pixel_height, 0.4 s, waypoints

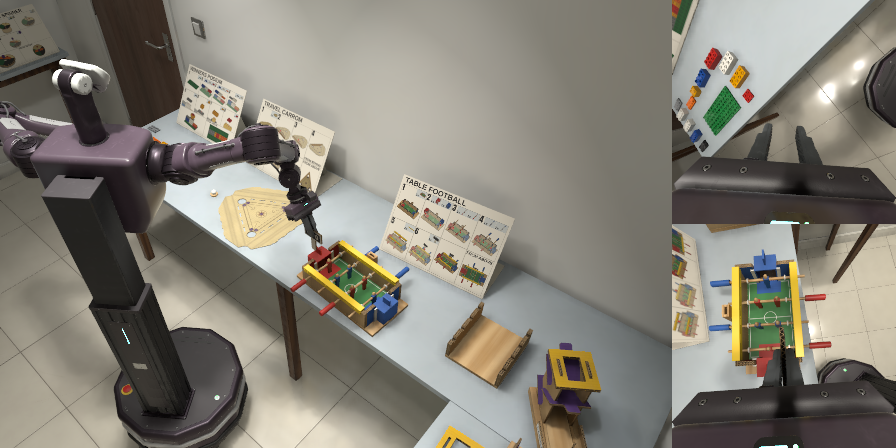R -103 1212 1277, 31 90 -31, -70 0 -71, 5. L -845 1294 1680, 7 91 42, 4 42 -91, 33. Base. Camera 1446, -1 68 74, 100 2 0

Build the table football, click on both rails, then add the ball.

R354234206500501500495 L130179152500500500500 B500500500
